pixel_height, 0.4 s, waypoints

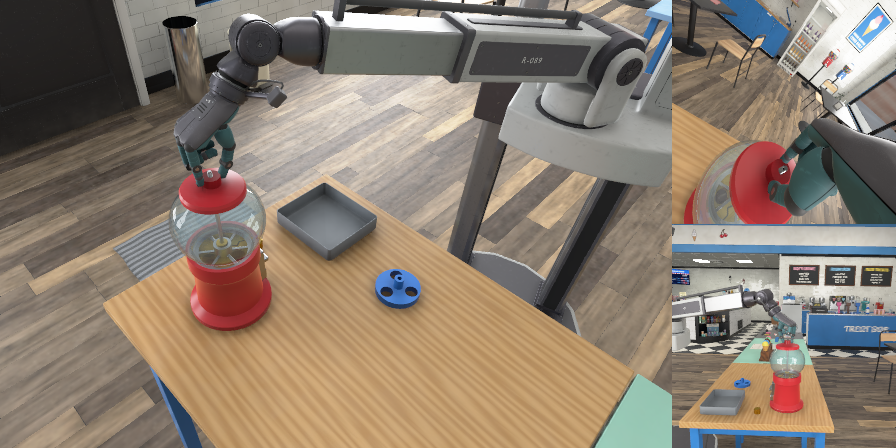R -194 505 649, 0 100 0, -80 0 -60, 8, tips 15 27 122, 15 67 123, 7 33 79, -9 30 72, -17 31 62. Base. Camera 835, 2 68 73, 100 -3 0

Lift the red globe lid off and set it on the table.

R207160359500500500492t502515496i502485497m500498494r500499494l500500495
